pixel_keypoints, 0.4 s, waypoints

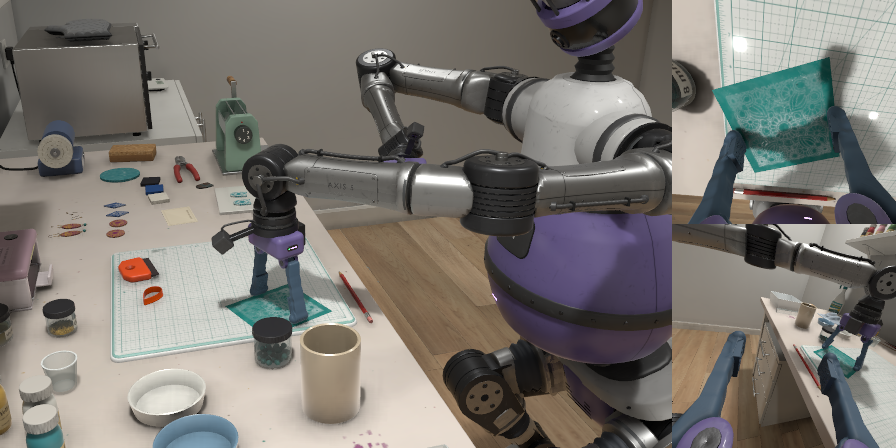R 122 -50 1263, -4 46 -89, -100 -1 4, 85. L -90 117 1118, 0 92 39, -62 -30 72, 94. Camera 570, 0 -92 -39

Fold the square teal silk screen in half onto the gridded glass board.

R565416500 L439509501423595499461635503
